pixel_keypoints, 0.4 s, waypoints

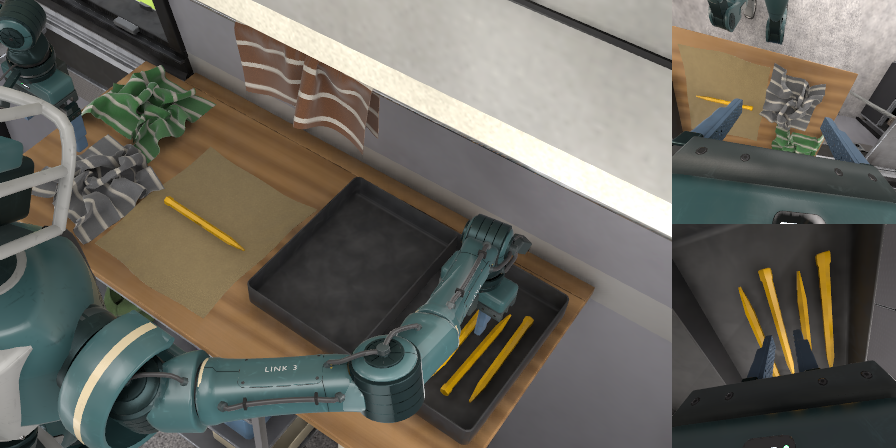R 216 154 1473, 0 63 77, 79 48 -39, 27. L -452 -156 1475, 0 63 78, -80 -47 38, 110. Base. Camera 1290, 0 -63 -78

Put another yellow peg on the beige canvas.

R638594519617647518641669518 L201269500 B500500500
